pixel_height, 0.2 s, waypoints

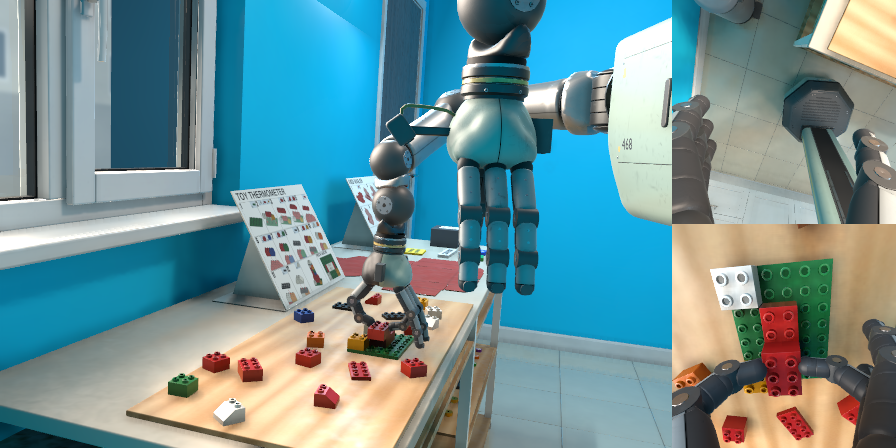R 101 328 1102, -3 100 1, 93 3 -36, 25, tips 0 -24 128, 23 77 145, 0 20 130, -23 78 145. L 141 95 565, 0 100 0, 6 0 100, 126, tips 0 76 145, 23 -74 147, 0 -74 147, -23 -74 147. Base. Camera 373, 1 12 99, 100 -5 0

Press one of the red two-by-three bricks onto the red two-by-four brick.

R381328045500500500503t500500500i500501500m500501500r500500500 L480257279500500500500 B500500500
